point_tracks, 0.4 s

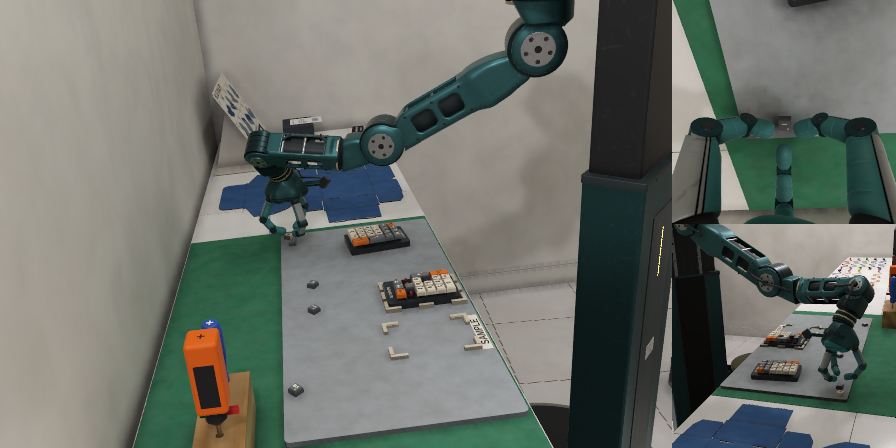R -104 23 1560, 10 91 39, -47 39 -79, 25, tips 0 -21 137, 18 10 137, -18 10 136. Base. Camera 663, -9 -91 -39
0: (284.6, 185.2, 1.513)
1: (296.1, 228.9, 1.578)
2: (286.2, 236.5, 1.543)
3: (0.000, -0.021, 0.137)
4: (0.018, 0.010, 0.137)
5: (-0.018, 0.010, 0.136)
base: (0.000, 0.000, 0.000)

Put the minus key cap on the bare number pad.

0: (285.5, 195.7, 1.523)
1: (296.9, 238.7, 1.588)
2: (287.1, 246.5, 1.552)
3: (0.000, -0.020, 0.137)
4: (0.018, 0.011, 0.137)
5: (-0.018, 0.010, 0.137)
